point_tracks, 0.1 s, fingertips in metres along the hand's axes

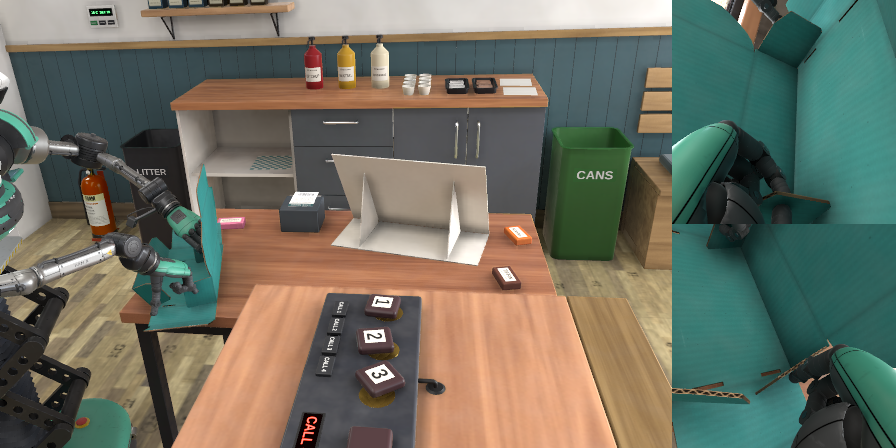R -380 179 1443, 5 90 43, 65 -36 67, 71, tips 15 -12 123, 14 104 124, 6 44 75, -10 40 67, -21 39 60. L -370 79 1695, 51 74 43, -48 -17 86, 0, tips 14 -35 106, 20 -48 106, 6 -46 62, -10 -43 56, -22 -42 51. Base. Camera 814, -5 -90 -43
0: (165.4, 254.0, 1.391)
1: (157.9, 307.4, 1.412)
2: (189.8, 290.4, 1.473)
3 thumb: (0.015, -0.012, 0.123)
4 index: (0.014, 0.104, 0.124)
5 middle: (0.006, 0.044, 0.075)
6 ring: (-0.010, 0.040, 0.067)
7 little: (-0.021, 0.039, 0.060)
10: (174.5, 219.3, 1.643)
11: (200.4, 250.8, 1.704)
12: (202.5, 252.3, 1.687)
13 thumb: (0.014, -0.035, 0.106)
14 index: (0.020, -0.048, 0.106)
15 middle: (0.006, -0.046, 0.062)
16 ring: (-0.010, -0.043, 0.056)
17 little: (-0.022, -0.042, 0.051)
base: (0.000, 0.000, 0.000)

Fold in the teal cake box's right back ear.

0: (167.9, 251.8, 1.403)
1: (160.8, 305.3, 1.421)
2: (190.5, 287.9, 1.486)
3 thumb: (0.016, -0.013, 0.123)
4 index: (0.016, 0.105, 0.124)
10: (175.2, 218.9, 1.645)
11: (200.8, 250.7, 1.705)
12: (203.0, 252.2, 1.688)
13 thumb: (0.020, -0.048, 0.097)
14 index: (0.024, -0.031, 0.092)
15 middle: (0.006, -0.045, 0.062)
16 ring: (-0.010, -0.044, 0.055)
17 little: (-0.021, -0.041, 0.051)
